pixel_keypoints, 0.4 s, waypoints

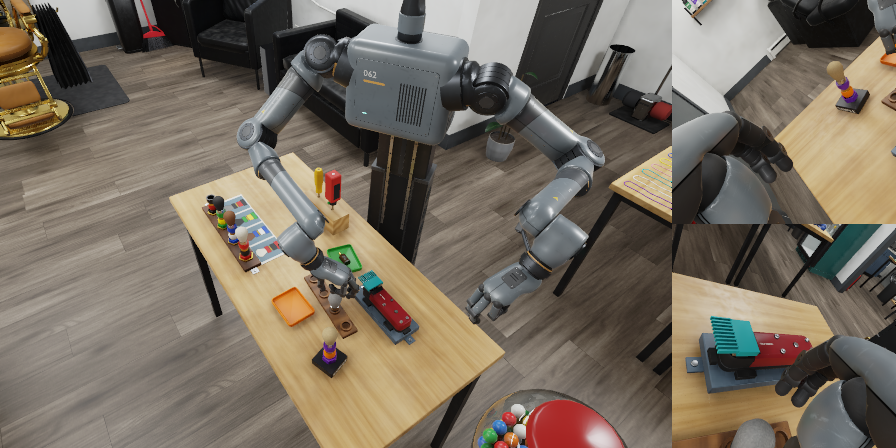R 1 184 1179, -1 71 70, 98 14 -13, 58, tips 16 9 124, 27 83 125, 6 84 125, -13 41 67. L 338 188 932, -2 72 69, 91 -28 31, 58, tips 17 -10 124, 27 -84 125, 6 -85 125, -13 -40 66. Base. Camera 1064, 1 -72 -69

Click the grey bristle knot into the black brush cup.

R499554502487593501511599502t500502500i500499500m500498500r500500500 L665572500664615501635634499t500500500i500500500m500499500r500500499 B500500500
